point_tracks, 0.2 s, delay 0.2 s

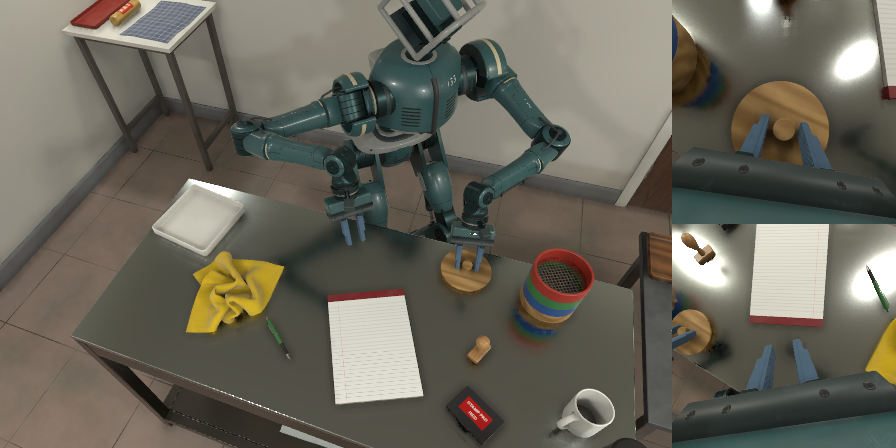R 49 35 1225, 19 87 46, -94 30 -18, 26. L 365 115 1338, -4 92 38, -98 -10 14, 41. Base. Camera 1162, -5 -63 -78
0: (345.8, 194.4, 1.170)
1: (362.6, 233.8, 1.230)
2: (345.9, 239.3, 1.221)
10: (472.5, 224.7, 1.292)
11: (455.0, 263.2, 1.343)
12: (477.3, 265.7, 1.334)
base: (0.000, 0.000, 0.000)

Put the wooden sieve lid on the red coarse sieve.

10: (472.6, 224.7, 1.292)
11: (462.4, 264.0, 1.340)
12: (470.0, 264.9, 1.337)
